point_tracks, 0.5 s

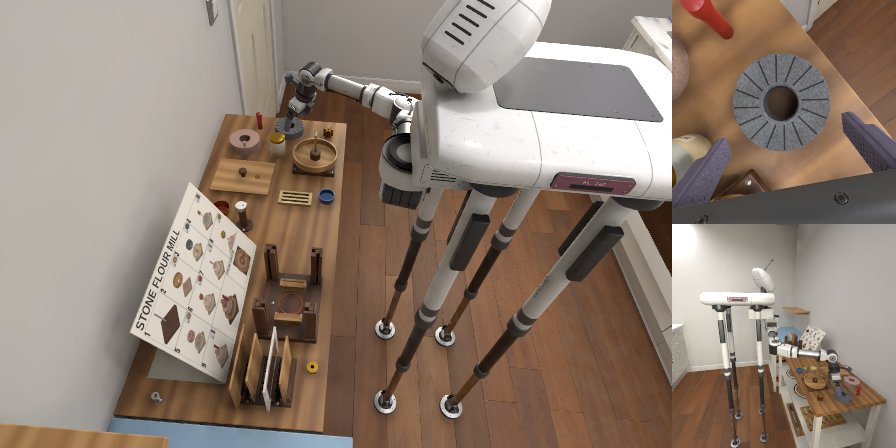R -150 -391 1611, -29 49 82, 51 -65 57, 110. Base. Camera 1073, 5 -63 -77
0: (302.5, 96.0, 1.513)
1: (285.1, 128.2, 1.575)
2: (304.7, 110.7, 1.648)
base: (0.000, 0.000, 0.000)

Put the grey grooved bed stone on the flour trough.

0: (301.1, 103.1, 1.540)
1: (284.1, 134.5, 1.602)
2: (303.3, 117.0, 1.676)
